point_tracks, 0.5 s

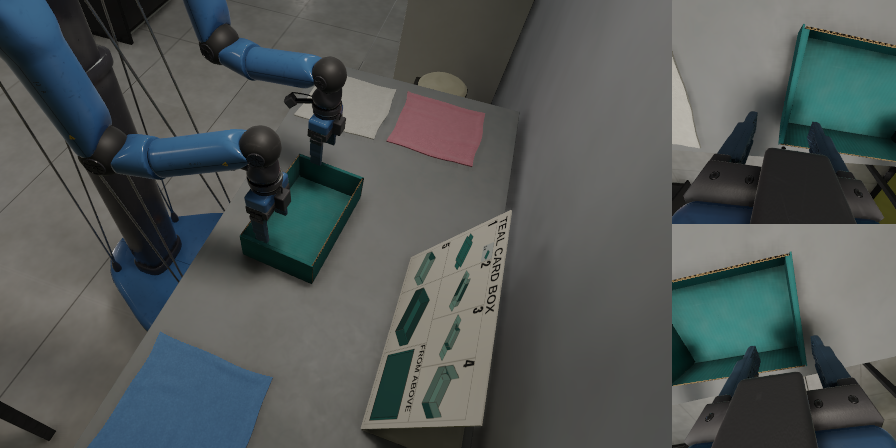R -140 -3 989, -2 61 79, -42 72 -56, 72. L -32 -190 1150, -8 58 81, -42 72 -56, 71. Base. Camera 934, 6 -60 -80
0: (265.4, 184.5, 0.894)
1: (281.1, 207.0, 1.015)
2: (260.2, 236.9, 0.963)
10: (325.3, 111.6, 1.053)
11: (314.3, 159.9, 1.124)
12: (329.9, 137.5, 1.175)
base: (0.000, 0.000, 0.000)

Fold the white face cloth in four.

0: (266.7, 182.5, 0.897)
1: (282.1, 205.3, 1.018)
2: (261.4, 235.0, 0.966)
10: (326.4, 110.6, 1.057)
11: (315.2, 158.9, 1.128)
12: (330.7, 136.8, 1.180)
base: (0.000, 0.107, -0.002)
